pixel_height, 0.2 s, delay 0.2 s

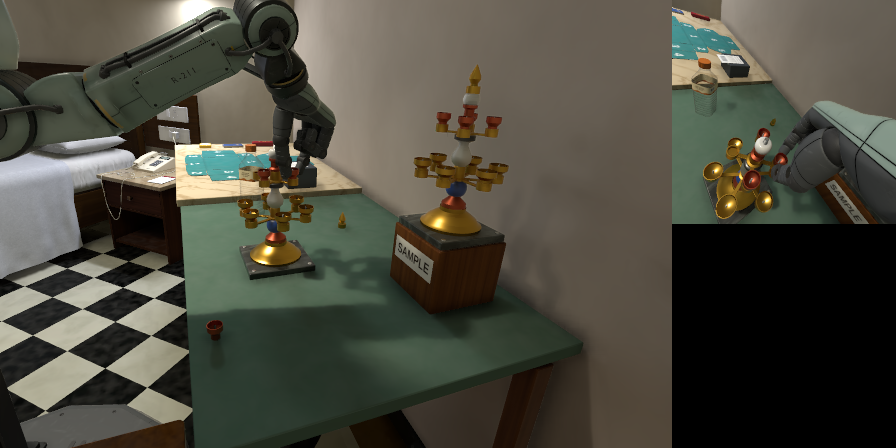R -70 164 686, -14 98 10, 58 0 81, 7, tips 19 38 148, 21 75 150, 8 54 76, -14 52 67. Base. Camera 366, 2 37 93, 100 -5 0

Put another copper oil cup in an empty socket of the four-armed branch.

R293167202500500500506t500495500i499505500m500499501r500499501 B500500500
